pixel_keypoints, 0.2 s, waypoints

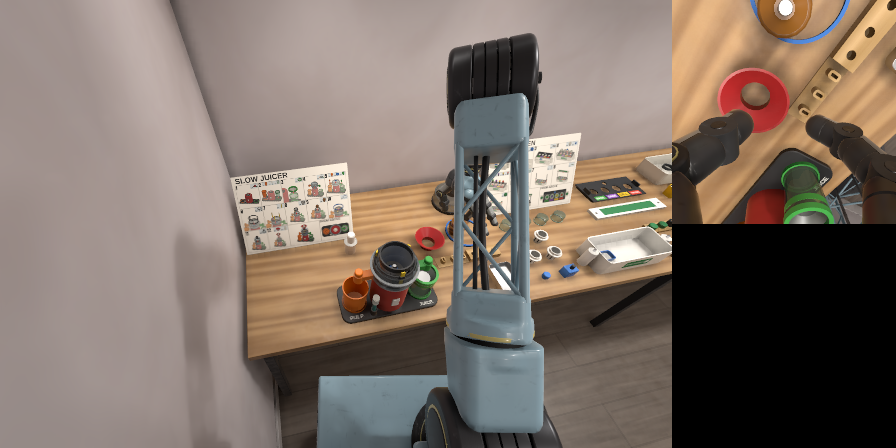R 416 -43 1078, 4 69 72, 69 51 -52, 43, tips 0 -38 176, 30 125 157, 0 29 178, -30 124 157. Base. Camera 984, 0 -65 -76

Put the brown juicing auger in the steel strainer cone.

R633434538617469532630479539t500508498i500498502m500488496r500498502 B500500500
